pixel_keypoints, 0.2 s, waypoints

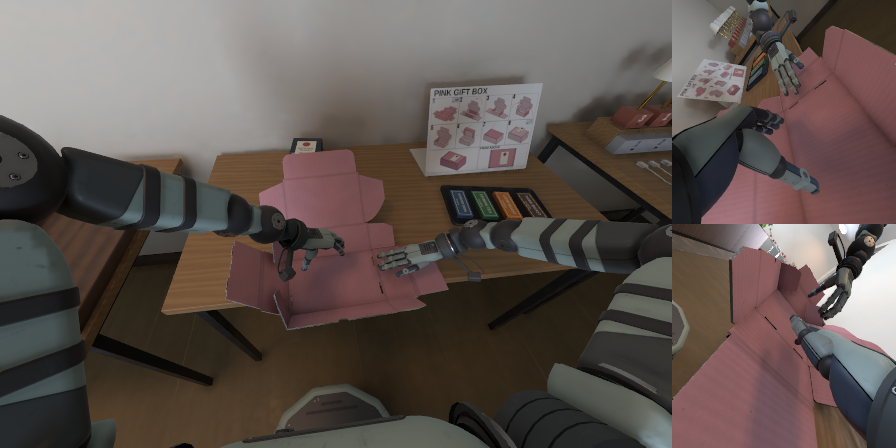R 190 130 654, -28 63 73, -96 -15 -24, 15, tips 47 87 62, 22 117 86, 4 112 100, -15 120 84. L -31 88 583, 2 64 77, -89 36 -27, 81, tips 13 11 103, 17 -89 104, 4 -90 105, -10 -90 102. Base. Camera 1385, 0 -65 -76

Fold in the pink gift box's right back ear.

R609523527589561524575558521t500500500i500503496m500516487r500500500 L484523564t500499500i500500500m500500500r500500500 B500500500
